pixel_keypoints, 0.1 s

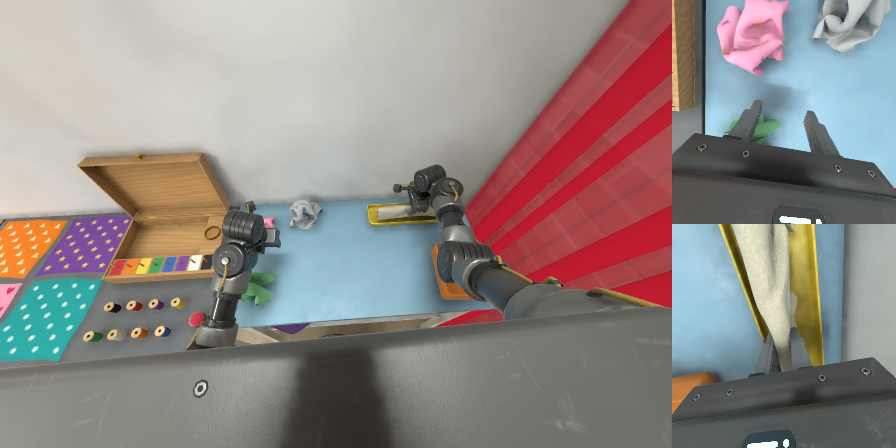R 297 -58 902, -1 42 91, -7 -90 42, 17. L -223 66 730, -2 29 96, 100 0 2, 59. Base. Head -5 57. Camera 788, 0 -54 -84

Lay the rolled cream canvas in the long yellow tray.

R581453511572481512570473507 L420516500 B500500500 E501500
